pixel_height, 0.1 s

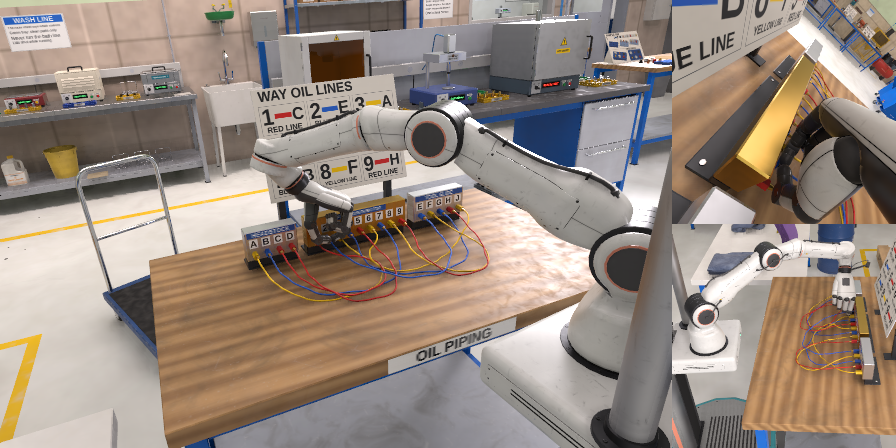R -46 543 1098, 2 100 -4, 92 0 40, 0, tips 23 56 155, 27 75 157, 10 64 90, -15 61 80, -31 59 73. Base. Camera 590, -3 41 91, 100 6 0

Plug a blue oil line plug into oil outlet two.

R330242047500499500500t502509495i502491495m500500500r500500500l501500500 B500500500
